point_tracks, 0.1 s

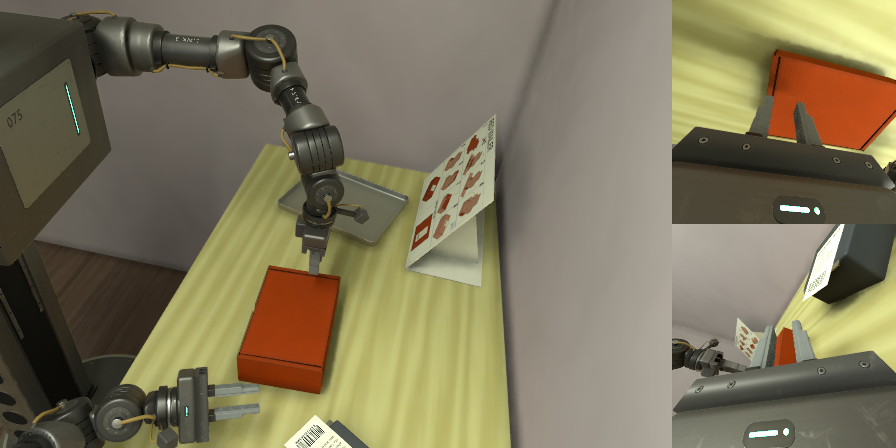R -144 299 883, 97 -3 23, 2 100 4, 24. L -44 83 1110, -8 76 64, -15 63 -77, 30. Base. Camera 917, 8 -76 -64
0: (178.1, 405.3, 0.856)
1: (250.9, 385.3, 0.882)
2: (251.5, 410.4, 0.884)
10: (318.2, 218.6, 1.033)
11: (312.6, 269.6, 1.091)
12: (316.8, 253.7, 1.129)
base: (0.000, 0.000, 0.000)

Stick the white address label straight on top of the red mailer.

0: (186.0, 396.2, 0.867)
1: (259.1, 389.0, 0.878)
2: (256.6, 411.5, 0.888)
10: (324.8, 214.3, 1.042)
11: (319.0, 265.1, 1.100)
12: (322.9, 249.4, 1.138)
